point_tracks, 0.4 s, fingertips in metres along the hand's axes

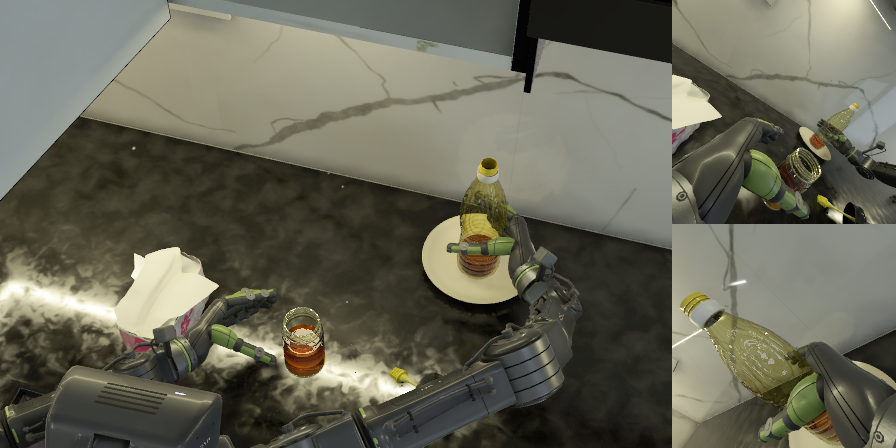R 222 -2 1888, -88 -28 38, 46 -71 53, 96, tips 15 -13 123, 21 105 124, 4 106 125, -13 107 122, -28 103 103. L -105 162 1768, 97 12 19, 3 79 -61, 96, tips 15 13 123, 21 -106 124, 4 -106 125, -13 -107 122, -28 -104 102. Camera 1567, -3 -64 -77
0: (534.4, 242.1, 1.841)
1: (453.0, 246.5, 1.857)
2: (480.4, 197.4, 1.918)
3 thumb: (0.015, -0.013, 0.123)
4 index: (0.021, 0.105, 0.124)
5 middle: (0.004, 0.106, 0.125)
6 ring: (-0.013, 0.107, 0.122)
7 little: (-0.028, 0.103, 0.103)
10: (192.4, 318.0, 1.745)
11: (268.0, 357.2, 1.732)
12: (268.6, 295.0, 1.803)
13 thumb: (0.015, 0.013, 0.123)
14 index: (0.021, -0.106, 0.124)
15 middle: (0.004, -0.106, 0.125)
16 ring: (-0.013, -0.107, 0.122)
17 little: (-0.028, -0.104, 0.102)

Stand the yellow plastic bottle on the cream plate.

0: (534.3, 242.1, 1.842)
1: (453.0, 246.5, 1.857)
2: (480.3, 197.5, 1.918)
3 thumb: (0.016, -0.013, 0.123)
4 index: (0.021, 0.106, 0.124)
7 little: (-0.028, 0.105, 0.102)
10: (188.1, 315.3, 1.740)
11: (263.8, 354.8, 1.727)
12: (264.7, 292.4, 1.798)
17 little: (-0.028, -0.105, 0.102)
